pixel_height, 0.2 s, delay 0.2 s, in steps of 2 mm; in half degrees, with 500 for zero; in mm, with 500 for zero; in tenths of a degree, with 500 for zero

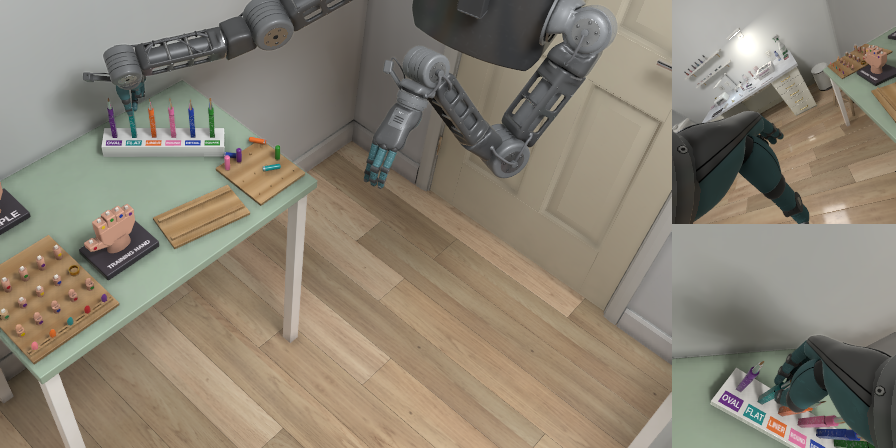R -416 1411 1553, 0 99 -10, -5 10 99, 6, tips 15 37 124, 24 58 126, 6 57 125, -10 42 56. L 190 1234 1232, 0 100 0, 52 0 85, 96, tips 15 12 123, 21 -106 124, 4 -106 125, -13 -107 122. Base. Camera 2301, 5 76 65, 100 -7 0

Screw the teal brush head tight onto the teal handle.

R129107446500462500507t500496500i500505500m500504500r500499500 L382161534 B500500500
